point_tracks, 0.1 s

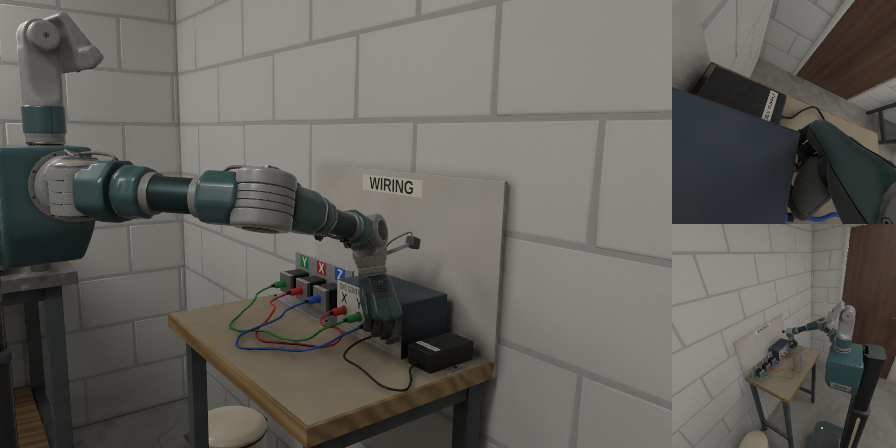R 98 236 1136, -6 87 50, 32 49 -81, 0, tips 15 37 105, 19 57 108, 6 45 62, -10 43 56, -22 42 51. Base. Camera 459, 1 -99 -16
0: (388.8, 290.0, 1.077)
1: (380.4, 333.5, 1.144)
2: (384.2, 339.8, 1.128)
3: (0.015, 0.037, 0.105)
4: (0.019, 0.057, 0.108)
5: (0.006, 0.045, 0.062)
6: (-0.010, 0.043, 0.056)
7: (-0.022, 0.042, 0.051)
base: (0.000, 0.000, 0.000)

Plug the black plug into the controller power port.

0: (391.8, 288.6, 1.083)
1: (383.5, 331.8, 1.151)
2: (387.2, 338.1, 1.134)
3: (0.023, 0.064, 0.085)
4: (0.026, 0.028, 0.083)
5: (0.006, 0.045, 0.063)
7: (-0.021, 0.042, 0.051)
